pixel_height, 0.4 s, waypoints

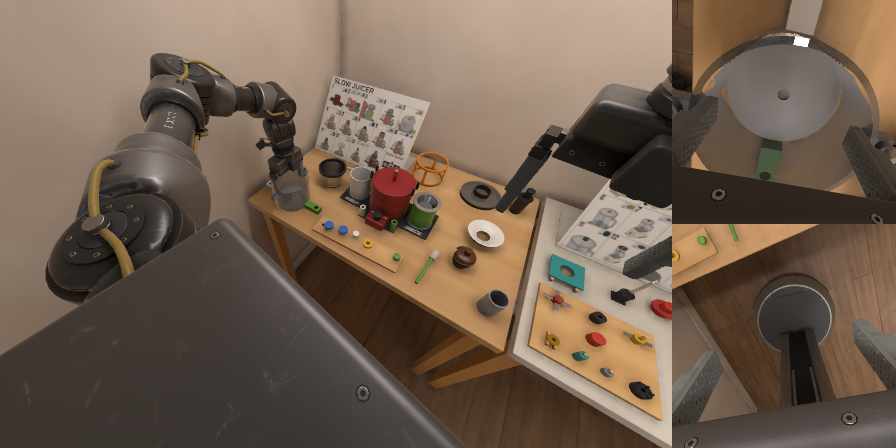R 239 200 152, 0 100 0, 73 0 -68, 110. L -164 588 657, 0 100 0, 58 0 82, 105. Base. Head 43 52. Camera 672, 0 78 62, 100 0 0

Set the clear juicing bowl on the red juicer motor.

R566228472 L289176108500500500505 B500500500
